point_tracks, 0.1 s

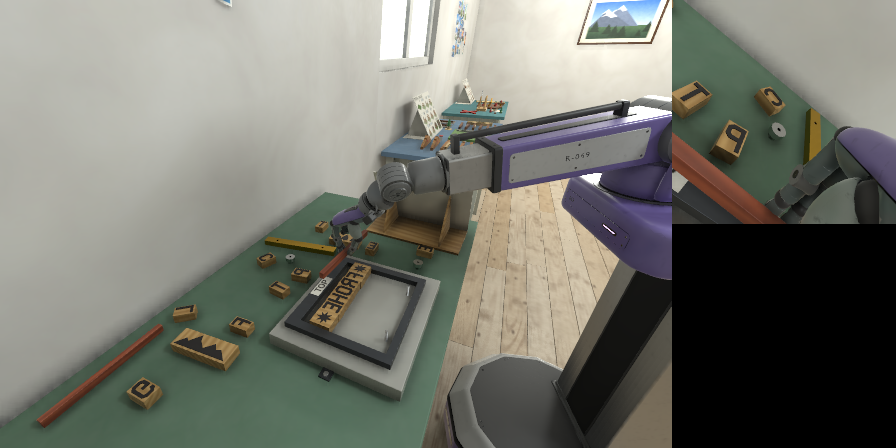R 23 65 815, 1 87 49, -86 -24 45, 7, tips 15 34 122, 23 56 121, 6 56 123, -8 28 65, -17 31 57. Base. Camera 536, -1 -88 -48
0: (344.2, 206.3, 0.756)
1: (348.5, 249.8, 0.809)
2: (339.3, 246.9, 0.821)
3: (0.015, 0.034, 0.122)
4: (0.023, 0.056, 0.121)
5: (0.006, 0.056, 0.123)
6: (-0.008, 0.028, 0.065)
7: (-0.017, 0.031, 0.057)
base: (0.000, 0.000, 0.000)

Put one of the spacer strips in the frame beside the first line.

0: (353.1, 218.9, 0.702)
1: (356.0, 264.4, 0.755)
2: (348.5, 262.0, 0.763)
3: (0.016, 0.051, 0.115)
4: (0.022, 0.048, 0.119)
5: (0.006, 0.047, 0.119)
6: (-0.008, 0.028, 0.064)
7: (-0.016, 0.031, 0.057)
